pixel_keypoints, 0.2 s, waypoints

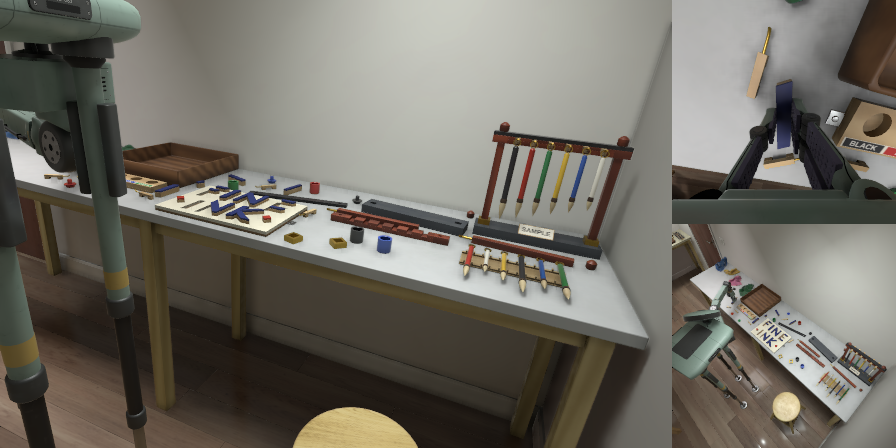R -940 -225 1497, -8 93 36, 99 13 -10, 17. Base. Camera 1243, 8 -93 -36

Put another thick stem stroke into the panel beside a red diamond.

R235339490237390489242391490 B500500500
